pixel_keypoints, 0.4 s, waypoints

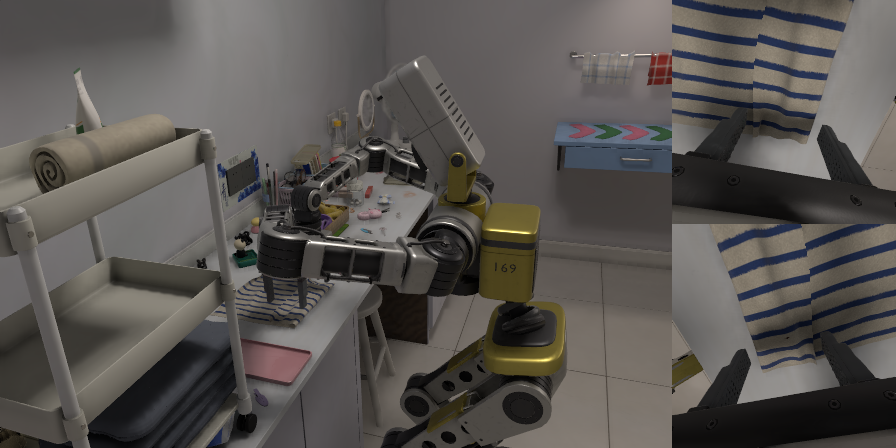R -63 131 1512, 5 93 37, -91 -11 41, 78. L -118 181 1396, 5 92 38, 90 11 -41, 78. Base. Camera 1492, -6 -93 -37

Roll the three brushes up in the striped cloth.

R473520493493588493460580493 L451548507473621507439611507 B500500500
